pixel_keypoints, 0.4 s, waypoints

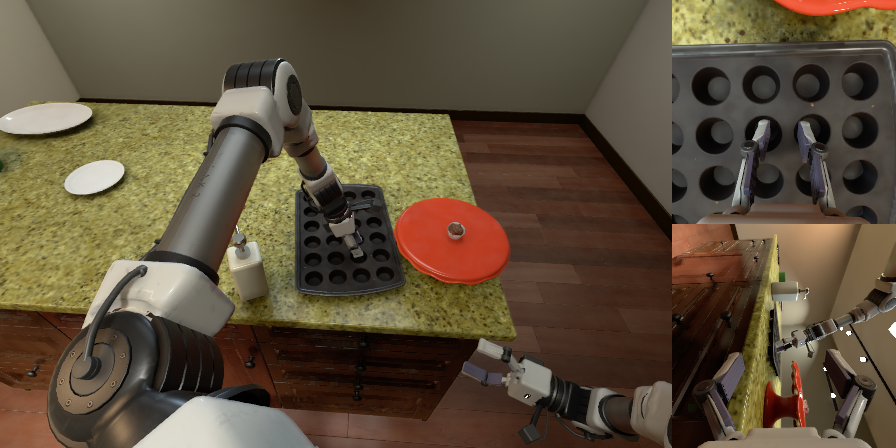R 267 263 683, -89 -34 32, 0 -69 -73, 96. L 56 58 928, 38 64 67, 1 72 -69, 36. Camera 739, 0 -69 -72

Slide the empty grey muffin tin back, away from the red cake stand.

R696738502625711502641675502 L497468539514520541513501534
